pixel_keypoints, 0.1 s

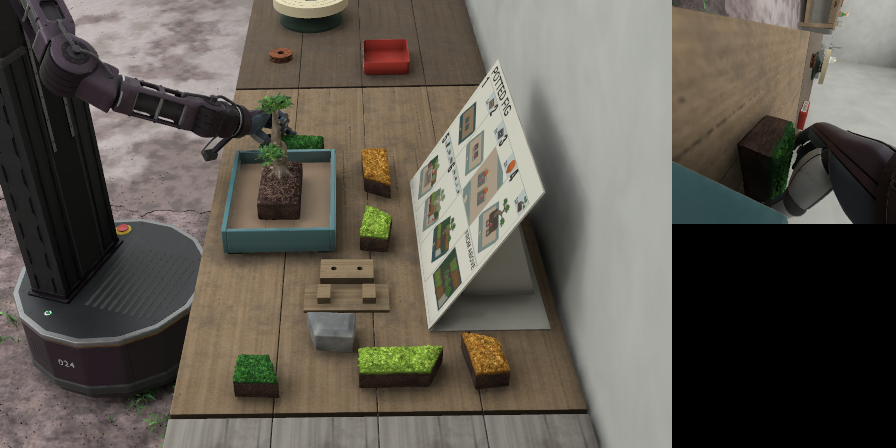R -96 -167 1779, 84 48 26, 10 -59 80, 45, tips 13 -1 104, 13 79 105, 5 36 63, -8 34 56, -18 33 50. Base. Camera 957, -2 -80 -59

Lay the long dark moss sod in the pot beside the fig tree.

R402332500450389502455366498t500505500i500494500m500500500r500500500l500500500 B500500500
